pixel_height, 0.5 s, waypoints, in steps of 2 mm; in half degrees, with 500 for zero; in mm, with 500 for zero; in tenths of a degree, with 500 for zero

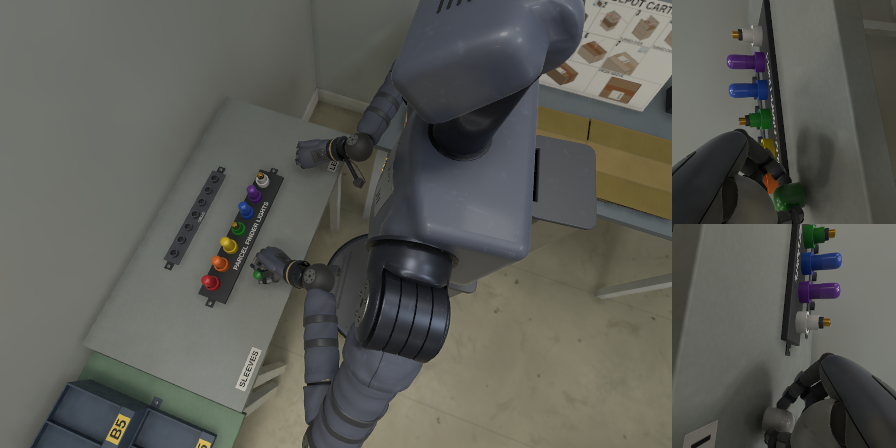R -90 894 547, -32 70 64, -90 -2 -43, 10, tips 16 29 125, 16 63 125, 7 45 62, -10 43 56, -22 42 51. L -200 893 181, -67 68 -29, 41 2 -91, 12, tips 15 -27 124, 16 -63 126, 7 -45 63, -11 -43 56, -22 -42 51. Base. Camera 1777, 0 94 34, 100 0 0

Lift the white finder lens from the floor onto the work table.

R304154438500500500490t501512497i502489496m500500500r500499500l500500500 L259273439500500500488t501488497i501511497m500500500r500501500l501501500 B500500500
